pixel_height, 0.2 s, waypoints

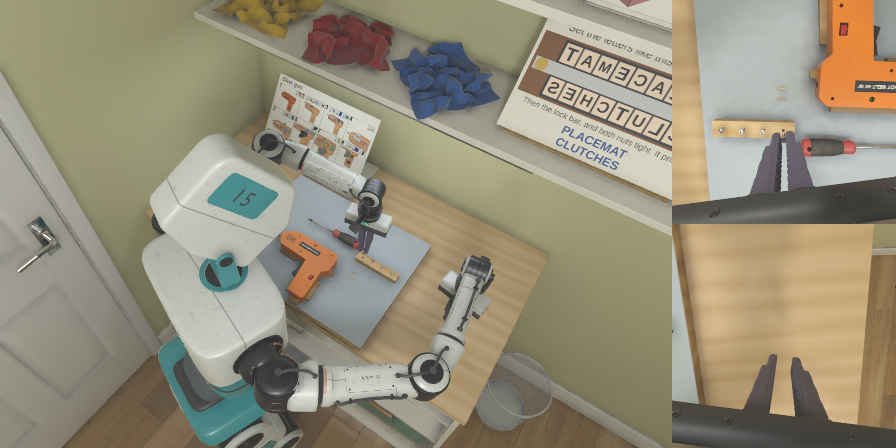R 381 1255 630, 0 100 -1, 72 0 -70, 22. L 139 1248 864, 0 100 0, -91 0 41, 8. Base. Camera 1342, 3 79 61, 100 -4 0

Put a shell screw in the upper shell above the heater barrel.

R451318087 L344239105500500500498 B500500500
